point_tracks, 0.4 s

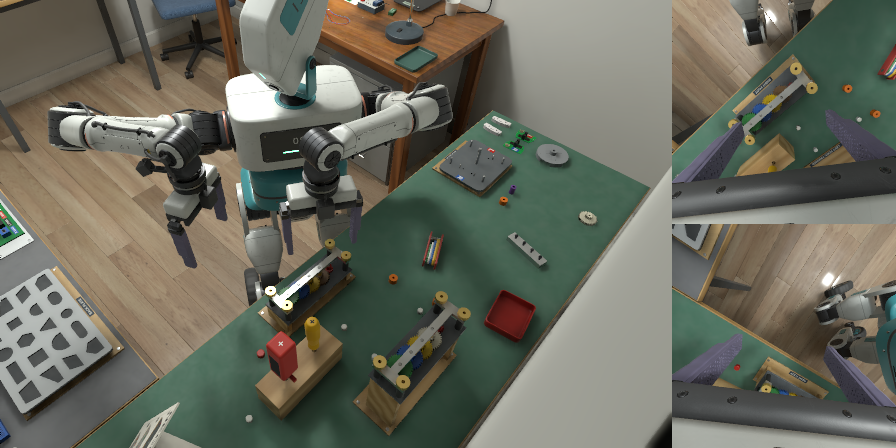R -283 30 1051, -1 65 76, 32 -72 62, 128. L -30 38 1036, -2 65 76, 97 -17 17, 128. Base. Camera 1029, 2 -65 -76
0: (194.2, 199.2, 0.960)
1: (188.3, 263.0, 1.005)
2: (221.5, 213.1, 1.097)
10: (320.6, 202.6, 0.945)
11: (354.0, 234.7, 1.048)
12: (286.9, 246.8, 1.023)
base: (0.000, 0.000, 0.000)

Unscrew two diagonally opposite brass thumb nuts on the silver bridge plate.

0: (205.2, 206.9, 0.957)
1: (192.6, 256.0, 1.026)
2: (237.0, 232.8, 1.070)
10: (322.9, 200.9, 0.975)
11: (347.2, 240.9, 1.062)
12: (299.1, 235.1, 1.071)
